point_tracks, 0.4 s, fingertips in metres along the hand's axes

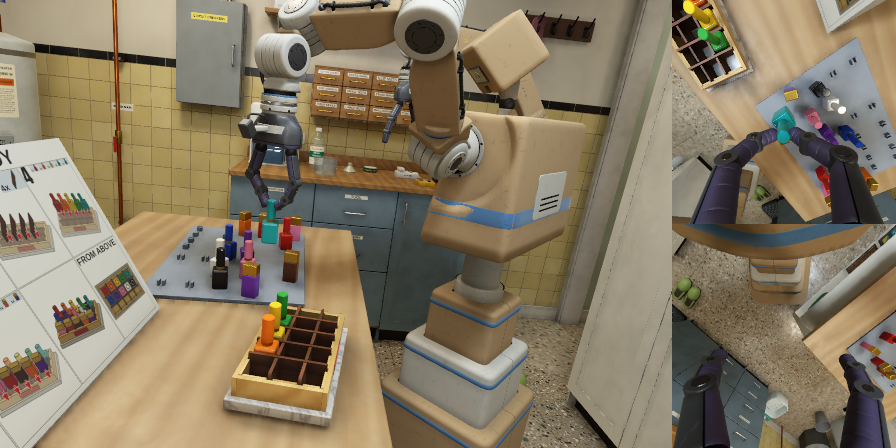R 181 -237 1203, -10 96 27, -68 13 -72, 126, tips 0 -74 146, 0 74 147. L -110 -40 753, -11 95 28, -88 -23 41, 10, tips 0 13 145, 0 -13 146. Base. Camera 1223, 10 -96 -27
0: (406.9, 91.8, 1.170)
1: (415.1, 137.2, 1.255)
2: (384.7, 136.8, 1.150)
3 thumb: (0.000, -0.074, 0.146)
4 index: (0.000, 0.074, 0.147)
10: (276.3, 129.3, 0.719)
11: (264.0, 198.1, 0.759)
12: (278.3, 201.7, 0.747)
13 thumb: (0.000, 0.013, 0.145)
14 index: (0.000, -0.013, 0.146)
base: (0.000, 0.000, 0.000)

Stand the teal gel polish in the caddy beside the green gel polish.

0: (407.1, 91.7, 1.170)
1: (415.3, 137.2, 1.255)
2: (384.8, 136.8, 1.150)
10: (290.1, 145.2, 0.634)
11: (278.5, 222.5, 0.672)
12: (288.5, 225.7, 0.662)
13 thumb: (0.000, -0.002, 0.138)
14 index: (0.000, 0.008, 0.135)
